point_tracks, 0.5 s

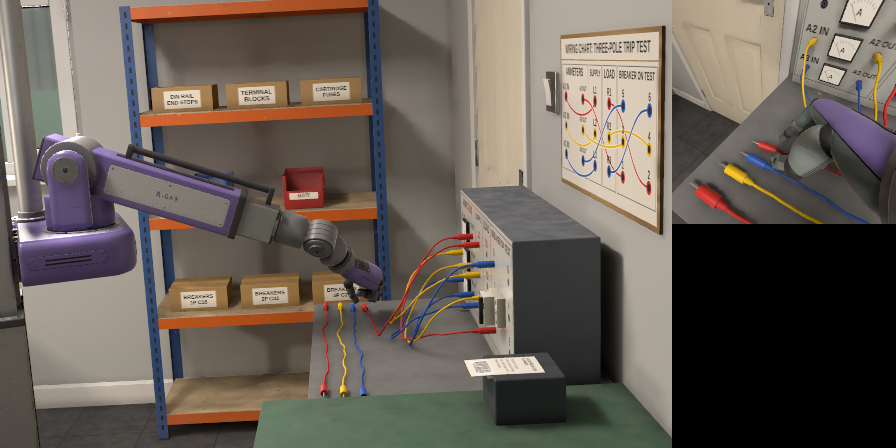R 64 172 2122, -5 77 64, 99 -4 12, 5, tips 15 31 122, 16 64 123, 6 37 87, -8 31 78, -18 32 70. Base. Camera 1391, -5 -98 -18
0: (366.6, 258.4, 2.045)
1: (357.5, 297.1, 2.120)
2: (368.0, 296.7, 2.123)
3: (0.015, 0.031, 0.122)
4: (0.016, 0.064, 0.123)
5: (0.006, 0.037, 0.087)
6: (-0.008, 0.031, 0.078)
7: (-0.018, 0.032, 0.070)
base: (0.000, 0.000, 0.000)

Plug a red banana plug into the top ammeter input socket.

0: (368.0, 267.0, 2.064)
1: (359.8, 305.1, 2.139)
2: (369.4, 304.6, 2.141)
3: (0.015, 0.032, 0.122)
4: (0.016, 0.063, 0.122)
5: (0.005, 0.037, 0.087)
6: (-0.009, 0.032, 0.078)
7: (-0.017, 0.032, 0.071)
